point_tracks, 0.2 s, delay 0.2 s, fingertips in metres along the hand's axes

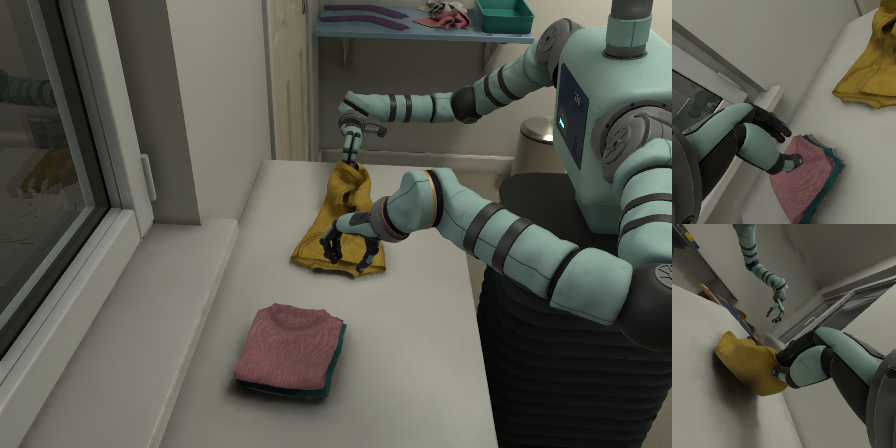R 30 -136 1329, -18 97 -16, -2 -17 -99, 0, tips 13 37 103, 18 48 105, 3 45 104. L 20 57 897, -14 77 63, 86 40 -31, 28, tips 12 -19 104, 17 -60 105, 3 -60 105. Base. Camera 1542, 1 -82 -58
0: (356.7, 115.0, 1.348)
1: (347.8, 165.2, 1.338)
2: (347.8, 162.8, 1.319)
3 thumb: (0.013, 0.037, 0.103)
4 index: (0.018, 0.048, 0.105)
5 middle: (0.003, 0.045, 0.104)
10: (360.7, 198.2, 0.822)
11: (361.5, 266.1, 0.890)
12: (334.9, 253.1, 0.905)
13 thumb: (0.012, -0.019, 0.104)
14 index: (0.017, -0.060, 0.105)
15 middle: (0.003, -0.060, 0.105)
base: (0.000, 0.000, 0.000)

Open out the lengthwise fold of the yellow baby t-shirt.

0: (356.6, 124.5, 1.368)
1: (347.8, 174.4, 1.369)
2: (347.8, 173.0, 1.349)
3 thumb: (0.014, 0.050, 0.097)
4 index: (0.016, 0.035, 0.100)
5 middle: (0.004, 0.042, 0.103)
10: (360.7, 198.3, 0.822)
11: (361.6, 266.1, 0.890)
12: (334.8, 253.1, 0.905)
13 thumb: (0.013, -0.019, 0.104)
